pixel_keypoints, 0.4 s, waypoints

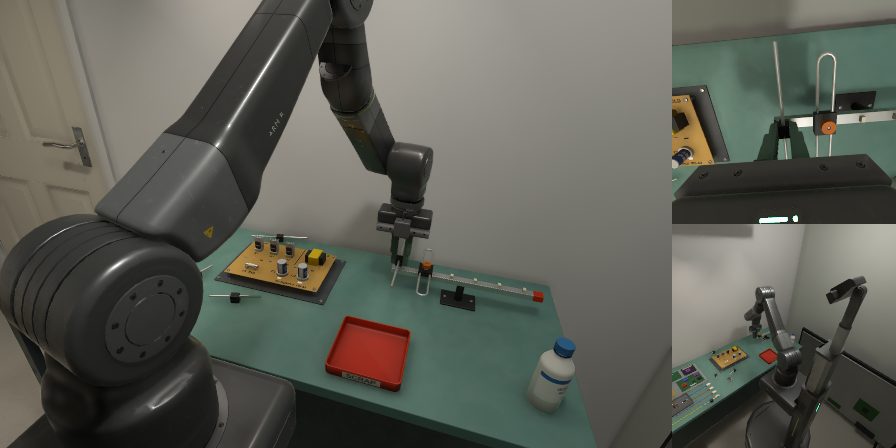R 145 77 852, -3 88 47, 95 16 -25, 15. Base. Camera 549, 3 -88 -47

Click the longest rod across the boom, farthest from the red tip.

R567486507557555504566557509
